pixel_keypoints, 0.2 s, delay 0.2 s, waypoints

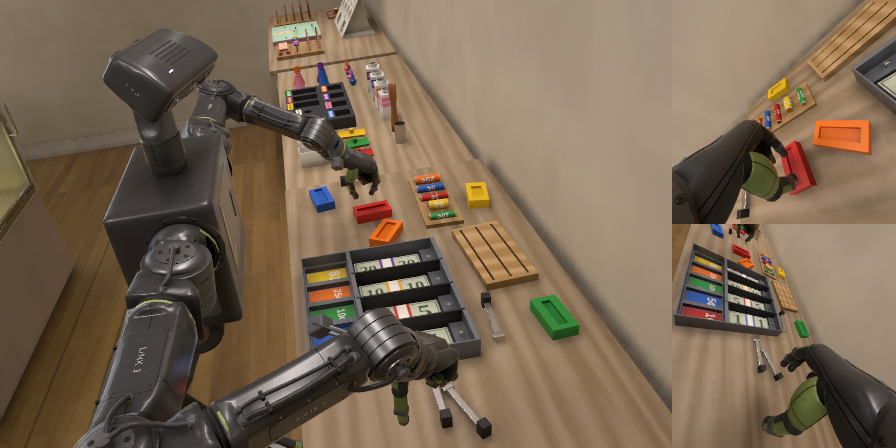R 118 243 837, 13 84 53, 53 -51 68, 77, tips 15 1 124, 24 92 126, 6 93 125, -10 41 66, -22 39 59. L 72 -82 1517, 8 76 65, -95 25 -18, 15, tips 15 -25 125, 15 -68 126, 7 -43 75, -10 -40 67, -21 -39 60. Base. Camera 847, -12 -84 -53

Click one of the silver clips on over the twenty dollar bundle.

R576659500565789498595716501t500500500i500500500m500500500r500500500l500500499 L519383535517443529525438532t500500500i500500500m500500500r500500499l500500500 B500500500
